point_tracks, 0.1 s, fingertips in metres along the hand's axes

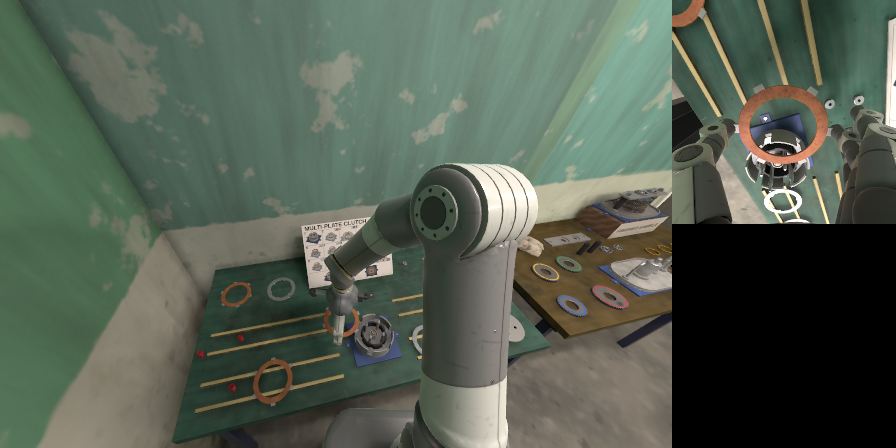R 19 322 795, 0 77 64, 15 -63 76, 130, tips 0 -78 176, 30 95 176, 0 75 179, -30 97 175. Base. Camera 864, 0 -78 -63
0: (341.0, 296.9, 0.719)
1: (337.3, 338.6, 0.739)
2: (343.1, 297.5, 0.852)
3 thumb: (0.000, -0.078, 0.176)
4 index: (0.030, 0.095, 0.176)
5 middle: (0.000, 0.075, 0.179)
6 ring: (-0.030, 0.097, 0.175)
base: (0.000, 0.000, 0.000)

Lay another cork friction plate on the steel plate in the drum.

0: (357.3, 297.7, 0.707)
1: (352.0, 337.5, 0.733)
2: (358.0, 300.5, 0.834)
3 thumb: (0.000, -0.058, 0.179)
5 middle: (0.000, 0.044, 0.181)
6 ring: (-0.030, 0.096, 0.176)
